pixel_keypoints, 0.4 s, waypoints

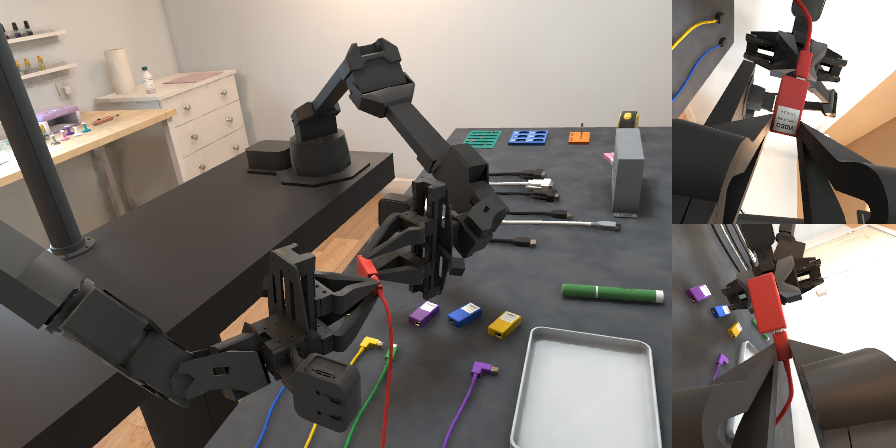R 36 68 531, 80 -27 54, -2 -91 -42, 10. L 40 44 595, -81 26 -53, -3 -91 -41, 21. Camera 1225, -13 -90 -42

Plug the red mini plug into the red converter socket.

R432665505533612502533581506 L607513500533535502534576498
